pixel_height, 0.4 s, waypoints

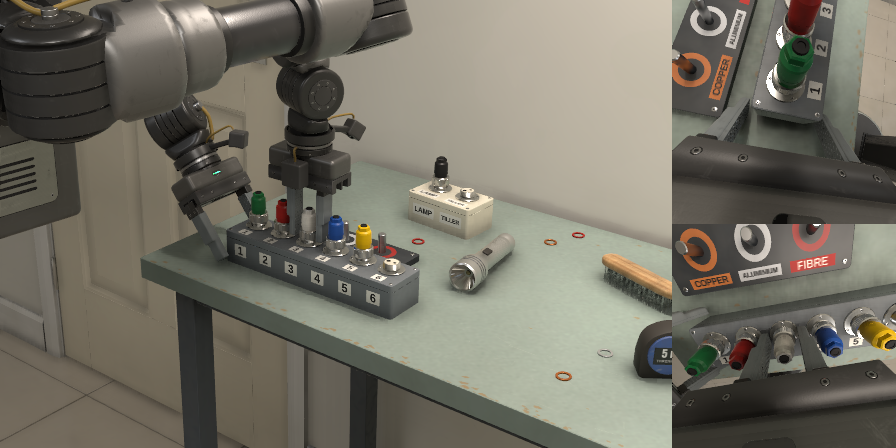R -33 652 1462, -1 100 0, 82 0 -57, 35. L -137 704 1532, 48 79 -37, -61 0 -79, 86. Base. Camera 723, 0 40 92, 100 -1 0

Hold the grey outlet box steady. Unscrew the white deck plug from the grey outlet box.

R308229070 L240240020500500500460 B500500500
